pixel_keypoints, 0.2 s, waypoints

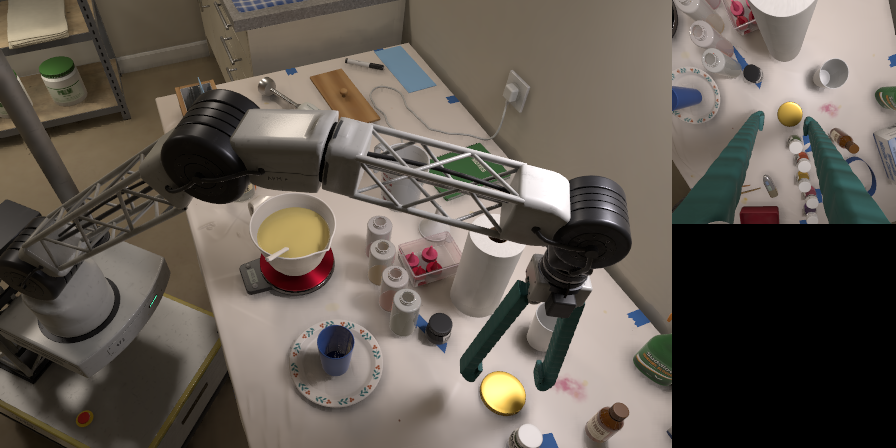R 318 273 974, -2 67 74, 99 11 -8, 106. Camera 1041, 0 -64 -77

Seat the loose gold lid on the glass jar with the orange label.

R692673528642722519709733518
